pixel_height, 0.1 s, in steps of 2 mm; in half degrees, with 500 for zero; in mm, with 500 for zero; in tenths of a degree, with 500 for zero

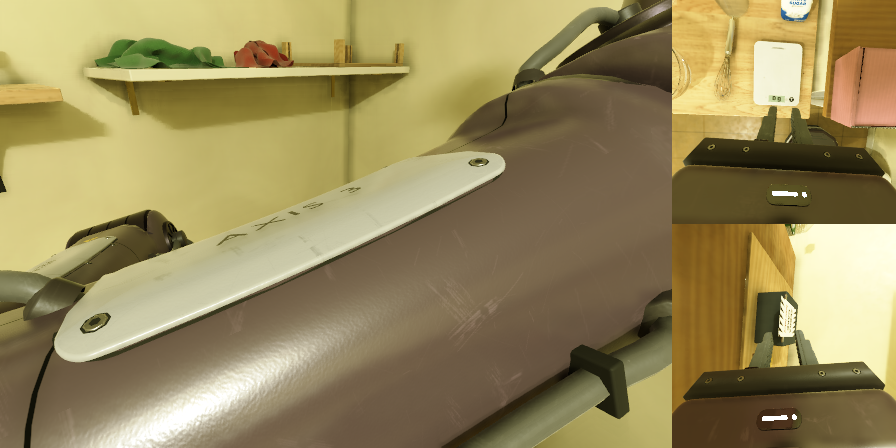R 8 469 873, -91 33 25, -32 -94 8, 32. L -228 427 366, -23 94 25, 70 -2 71, 20. Base. Camera 1472, 0 41 91, 100 0 0

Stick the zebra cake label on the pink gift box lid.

R335253491500501500500 L175389523500500500500 B500500500
